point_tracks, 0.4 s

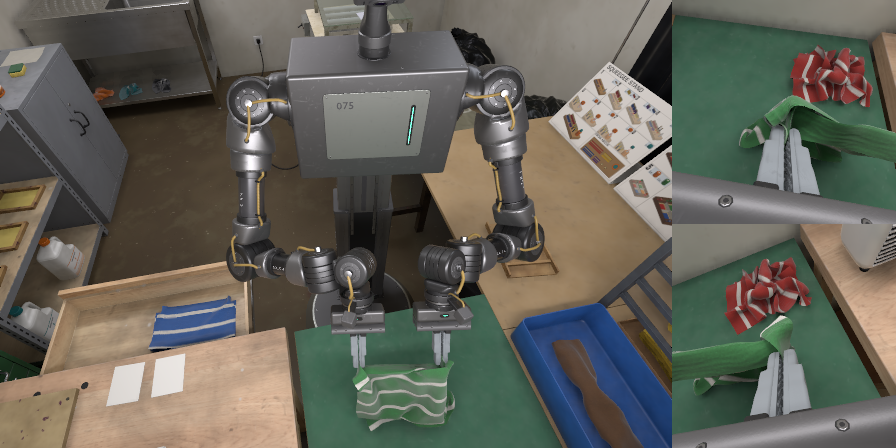R 49 294 776, 4 98 17, -100 4 1, 2. L 225 287 771, 4 99 17, -100 4 1, 3. Base. Camera 1864, -4 -63 -77
0: (356.1, 306.9, 0.755)
1: (362.9, 359.3, 0.776)
2: (352.6, 359.6, 0.776)
10: (440.2, 303.8, 0.751)
11: (434.2, 356.9, 0.772)
12: (445.2, 356.6, 0.771)
base: (0.000, 0.000, 0.000)

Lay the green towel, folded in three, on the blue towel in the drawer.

0: (356.8, 316.0, 0.809)
1: (362.1, 359.8, 0.847)
2: (353.6, 360.1, 0.847)
10: (435.0, 312.9, 0.805)
11: (428.6, 357.3, 0.844)
12: (437.1, 357.0, 0.843)
